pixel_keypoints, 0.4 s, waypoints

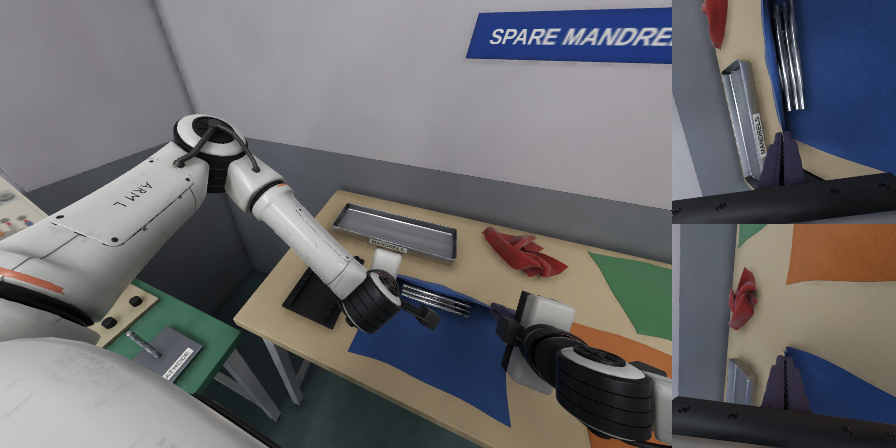R 344 184 474, 30 6 95, -26 97 2, 2. L 123 121 548, 29 6 95, -26 97 2, 2. Base. Head 25 40. Camera 1331, 0 -77 -64

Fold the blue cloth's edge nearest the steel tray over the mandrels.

R690662501662618500659637501 L544586500548581500551564500 B500500500
